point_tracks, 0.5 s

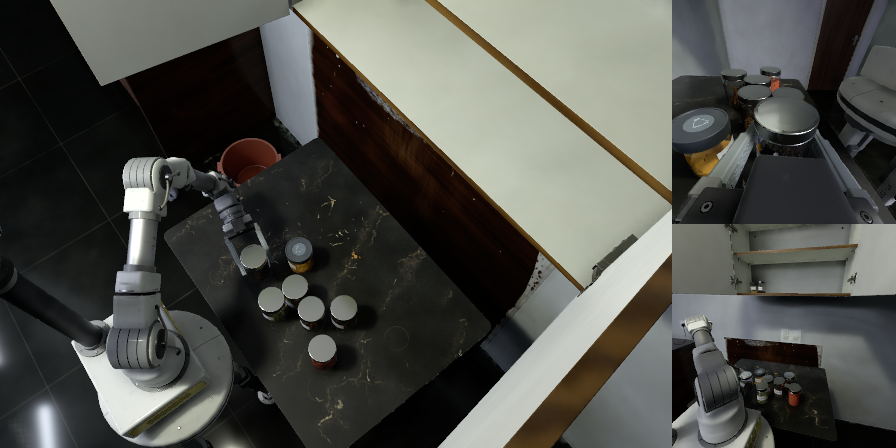R -219 114 1510, 45 89 -11, -89 42 -19, 70. Camera 1494, -2 -45 -89
0: (237.7, 225.6, 1.524)
1: (270.9, 257.0, 1.519)
2: (241.1, 271.1, 1.502)

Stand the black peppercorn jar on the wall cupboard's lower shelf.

0: (231.2, 197.8, 1.403)
1: (266.8, 231.2, 1.397)
2: (238.5, 245.7, 1.380)
